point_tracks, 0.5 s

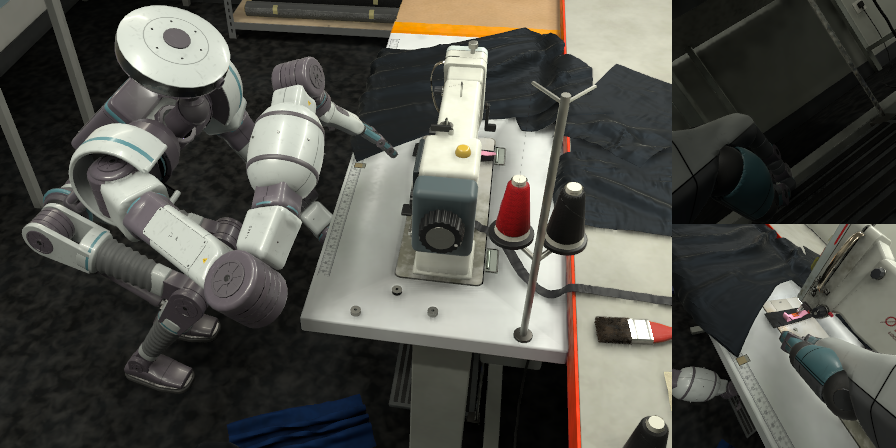R -1 -139 1694, -13 78 61, 94 -10 32, 35, tips 72 128 92, 38 177 119, 6 190 126. L 380 378 2225, 52 75 42, -78 20 60, 0, tips 19 -58 149, 30 -67 155, 6 -65 155. Base. Camera 1881, -5 -75 -66
0: (341.8, 114.8, 1.620)
1: (323.1, 162.0, 1.685)
2: (346.3, 160.2, 1.703)
3: (0.072, 0.128, 0.092)
4: (0.038, 0.177, 0.119)
5: (0.006, 0.190, 0.126)
10: (445.3, 323.1, 2.175)
11: (460.8, 351.5, 2.231)
12: (466.7, 350.9, 2.219)
13: (0.019, -0.058, 0.149)
14: (0.030, -0.067, 0.155)
15: (0.006, -0.065, 0.155)
base: (0.000, 0.000, 0.000)

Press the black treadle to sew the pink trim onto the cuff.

0: (341.7, 114.7, 1.620)
1: (323.0, 162.0, 1.685)
2: (346.2, 160.2, 1.703)
4: (0.037, 0.176, 0.120)
5: (0.006, 0.190, 0.125)
10: (445.4, 321.1, 2.169)
11: (460.9, 349.6, 2.225)
12: (466.9, 348.9, 2.213)
13: (0.021, -0.050, 0.151)
14: (0.031, -0.063, 0.154)
15: (0.004, -0.064, 0.155)
